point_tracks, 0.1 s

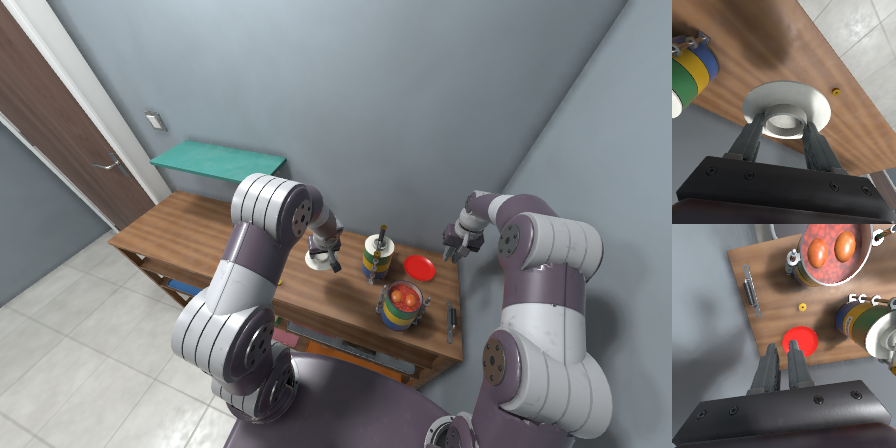R 369 107 724, 0 69 72, -95 -22 22, 16. L -50 100 776, -14 42 90, -97 12 -20, 55. Base. Camera 862, 0 -70 -72
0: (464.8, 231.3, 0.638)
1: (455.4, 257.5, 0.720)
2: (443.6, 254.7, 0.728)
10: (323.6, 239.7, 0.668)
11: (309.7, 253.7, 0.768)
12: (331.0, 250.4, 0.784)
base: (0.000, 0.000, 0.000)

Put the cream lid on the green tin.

0: (464.8, 231.3, 0.638)
1: (455.4, 257.5, 0.720)
2: (443.5, 254.7, 0.728)
10: (341.6, 242.7, 0.646)
11: (326.7, 256.4, 0.747)
12: (345.5, 253.4, 0.760)
